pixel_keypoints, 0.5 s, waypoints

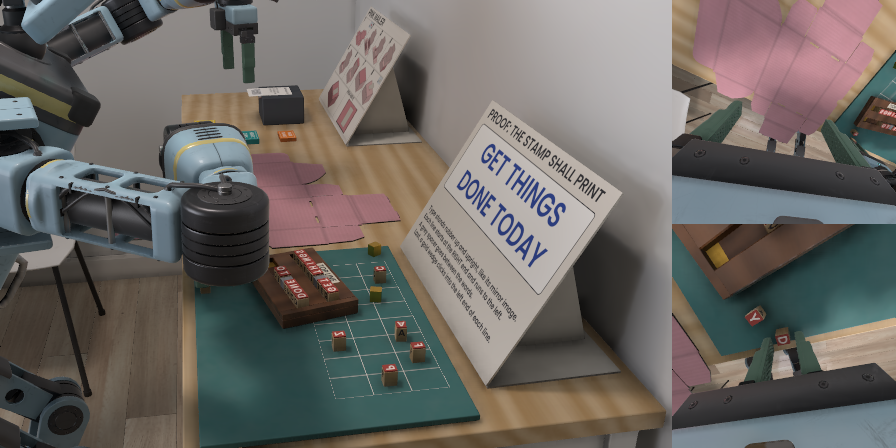R -209 77 1224, 0 91 42, 15 41 -90, 30. L -184 -291 1477, -1 91 41, 42 38 -83, 110. Base. Camera 620, 1 -91 -41

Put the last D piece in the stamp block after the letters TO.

R360474503366570497366586508
